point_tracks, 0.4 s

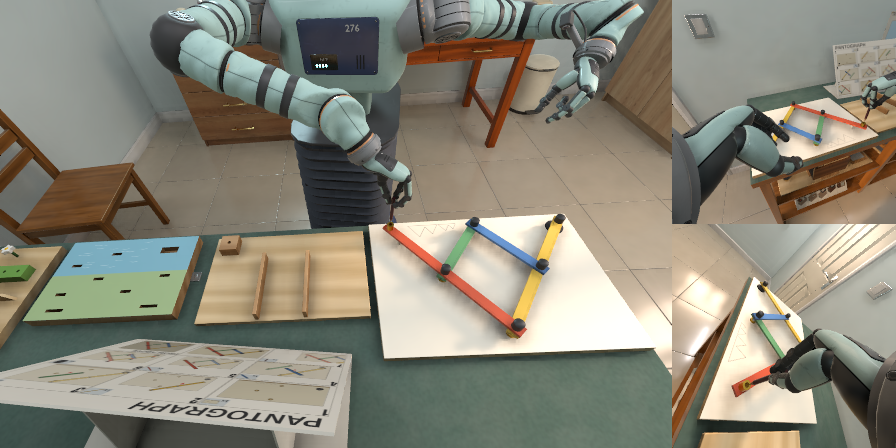R 117 -48 622, 11 72 69, 90 22 -37, 0, tips 13 30 105, 19 39 104, 6 46 106. L 430 -227 625, -59 58 57, -9 -74 66, 16, tips 13 -20 105, 13 -60 106, 5 -37 62. Base. Camera 1380, -7 -66 -75
0: (394.0, 147.2, 0.539)
1: (388.0, 198.6, 0.625)
2: (397.6, 200.5, 0.618)
3: (0.013, 0.030, 0.105)
4: (0.019, 0.039, 0.104)
5: (0.006, 0.046, 0.106)
10: (609.8, 60.1, 0.557)
11: (540.7, 107.4, 0.637)
12: (550.2, 116.2, 0.613)
13: (0.013, -0.020, 0.105)
14: (0.013, -0.060, 0.106)
15: (0.005, -0.037, 0.062)
base: (0.000, 0.000, 0.000)

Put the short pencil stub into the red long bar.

0: (392.2, 146.8, 0.548)
1: (387.5, 199.0, 0.631)
2: (397.0, 200.7, 0.623)
3: (0.013, 0.033, 0.104)
4: (0.020, 0.042, 0.105)
5: (0.006, 0.044, 0.105)
10: (609.9, 60.1, 0.557)
11: (540.7, 107.4, 0.637)
12: (550.3, 116.2, 0.614)
14: (0.012, -0.060, 0.105)
15: (0.006, -0.037, 0.062)
